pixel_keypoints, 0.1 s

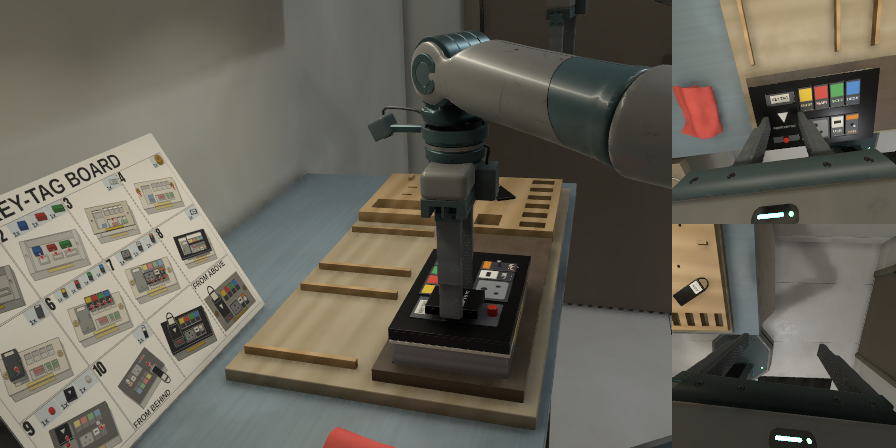R 484 -324 1438, 8 93 36, 46 -35 81, 128. L 140 82 776, 7 93 36, 35 -36 86, 51. Base. Camera 469, -7 -93 -36

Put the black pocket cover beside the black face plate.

R725188500 L617474506623602499613636514 B500500500
